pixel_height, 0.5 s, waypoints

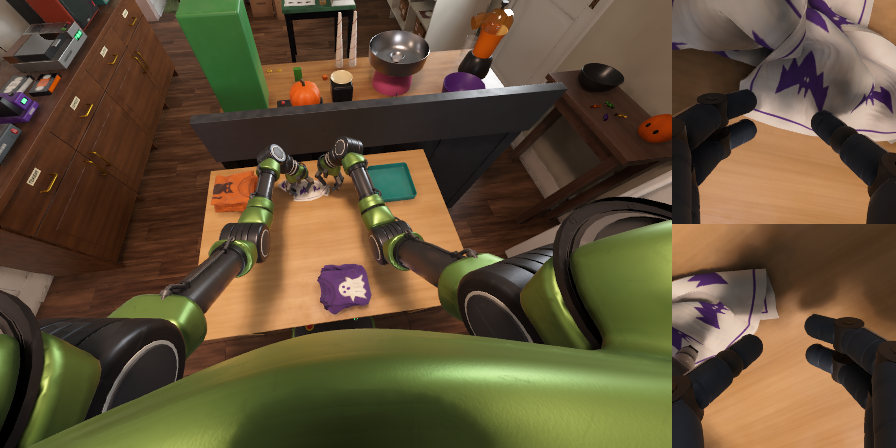R -27 780 564, 0 100 0, 95 0 -31, 29, tips 0 -24 145, 12 23 146, -12 22 147. L -153 818 561, 0 100 0, 95 0 30, 38, tips 0 28 146, 12 -27 147, -12 -27 147. Base. Camera 862, 0 90 44, 100 0 0

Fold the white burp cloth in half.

R329183082500500500499t500500500i500500500m500500500 L301193016t500500500i500500500m500500500 B500500500
